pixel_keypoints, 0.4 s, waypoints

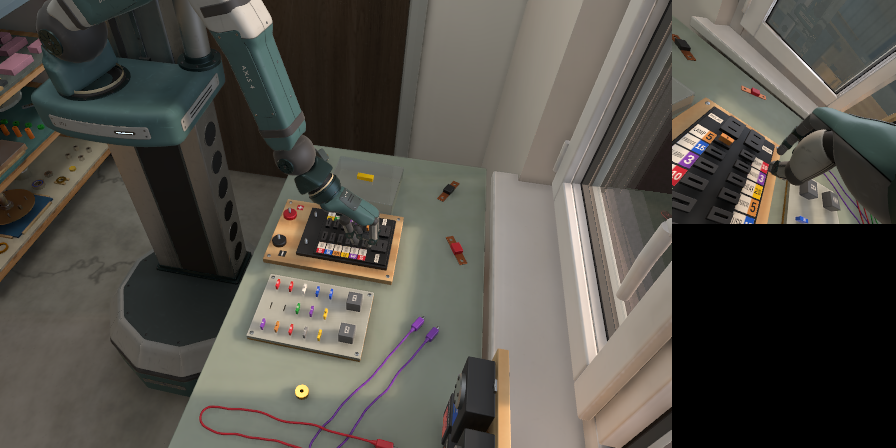R 53 35 999, 9 71 70, 92 22 -33, 5, tips 15 33 124, 15 61 126, 7 44 74. Base. Camera 1533, -1 -68 -73

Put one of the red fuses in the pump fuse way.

R521459500520522499529526501t500501500i500500500m500500500 B607500500
